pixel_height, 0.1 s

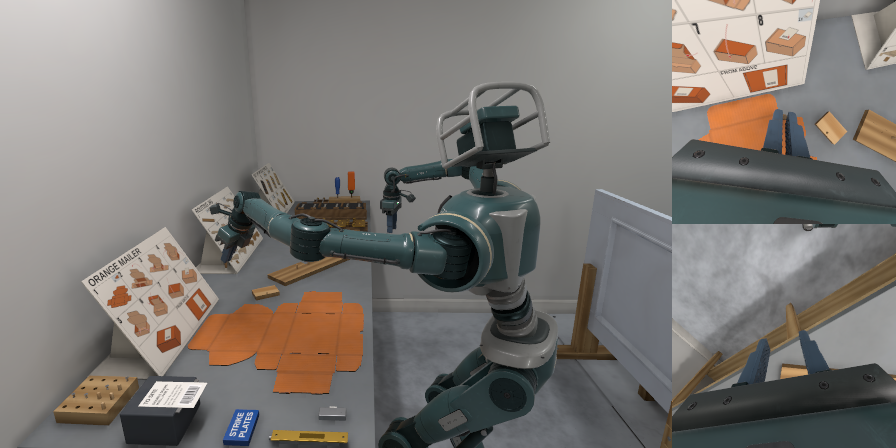R 209 507 1590, 1 100 0, -42 1 -91, 41. L -342 453 1175, -43 87 25, 49 -1 87, 6. Base. Camera 656, -1 29 96, 100 3 0

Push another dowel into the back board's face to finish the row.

R391227149 L226256203500500500494 B528467512
